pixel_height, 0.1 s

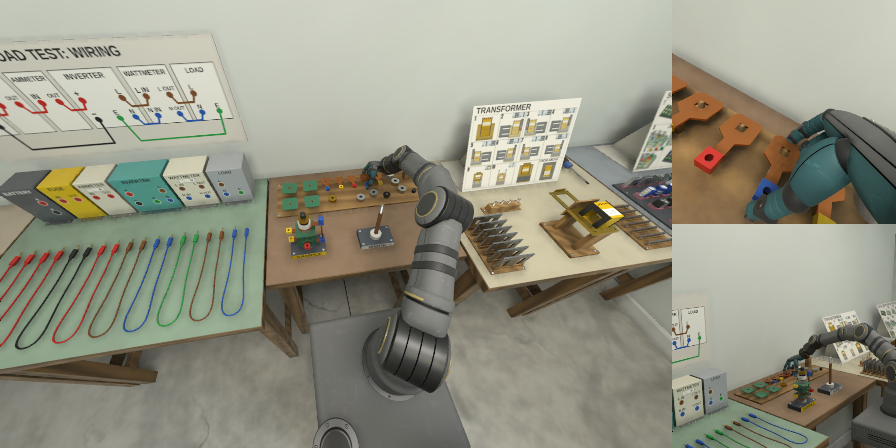R 119 601 691, -38 92 -6, -16 0 99, 45, tips 13 0 105, 13 79 106, 5 36 56. Base. Head -10 52. Camera 613, 0 79 61, 100 0 0

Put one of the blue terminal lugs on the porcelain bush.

R365179013500500500485t500513501i500488501m500500498 B500500500
